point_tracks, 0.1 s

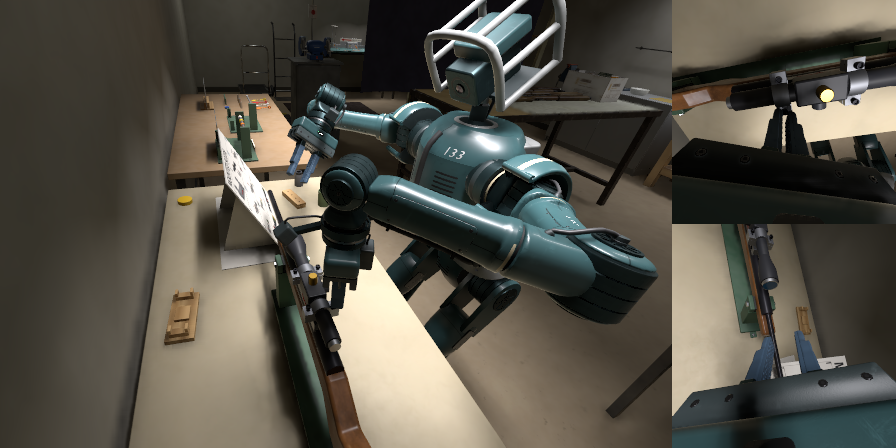R -89 -117 771, -36 92 -18, -73 -39 -56, 30. L 3 120 534, -7 83 55, 7 -55 83, 6. Base. Camera 629, 7 -83 -55
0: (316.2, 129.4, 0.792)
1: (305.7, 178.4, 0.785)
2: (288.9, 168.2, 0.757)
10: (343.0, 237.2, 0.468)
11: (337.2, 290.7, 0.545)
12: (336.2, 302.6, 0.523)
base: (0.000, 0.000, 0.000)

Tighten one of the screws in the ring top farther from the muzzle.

0: (316.1, 129.3, 0.792)
1: (305.6, 178.3, 0.785)
2: (288.8, 168.1, 0.757)
10: (342.9, 237.6, 0.467)
11: (339.7, 289.9, 0.547)
12: (333.2, 305.3, 0.518)
